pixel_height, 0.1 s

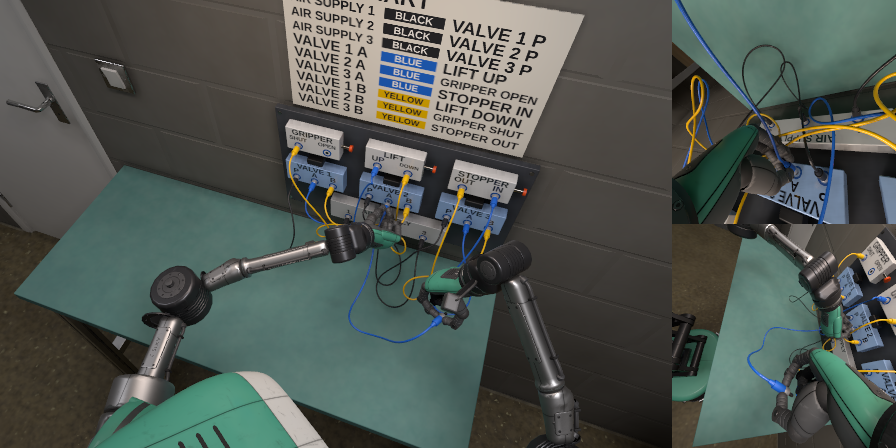R 194 822 381, 11 95 -31, -64 31 71, 1, tips 19 35 107, 20 57 107, 6 45 63, -10 43 56, -22 41 51. L 107 873 680, 30 8 95, -54 -81 24, 0, tips 15 -41 124, 25 -60 126, 6 -50 124, -10 -43 56, -22 -42 51. Base. Camera 1104, -1 80 59, 100 1 0

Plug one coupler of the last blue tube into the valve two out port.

R441319282500500500499t501510495i501492496m500500500r500500500l501500501 L384209230500500500500t501489496i498509497m500502499r500500500l500500500 B500500500
